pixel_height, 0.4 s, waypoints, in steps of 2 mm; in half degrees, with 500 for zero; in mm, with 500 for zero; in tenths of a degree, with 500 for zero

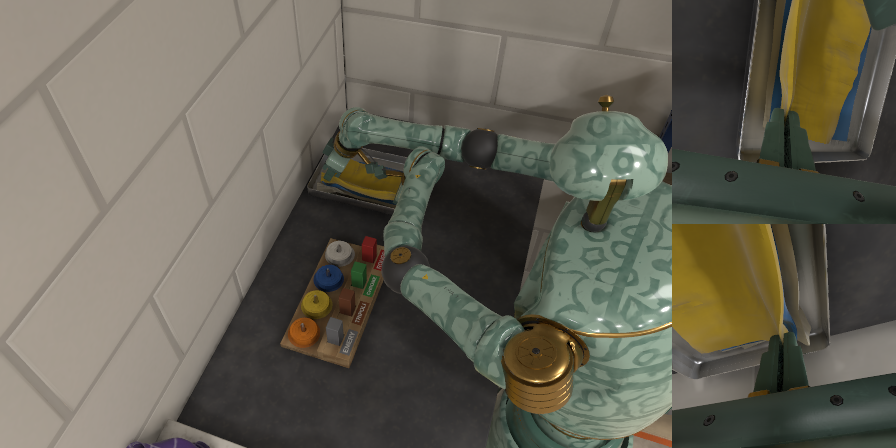R -77 1140 1126, -39 91 15, -40 -1 -92, 2. L 107 1143 1045, -18 89 41, 38 -32 87, 3. Base. Camera 1987, -4 77 64, 100 5 0

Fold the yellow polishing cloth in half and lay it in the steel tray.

R328174424500500500498 L401195422500500500502 B500500500
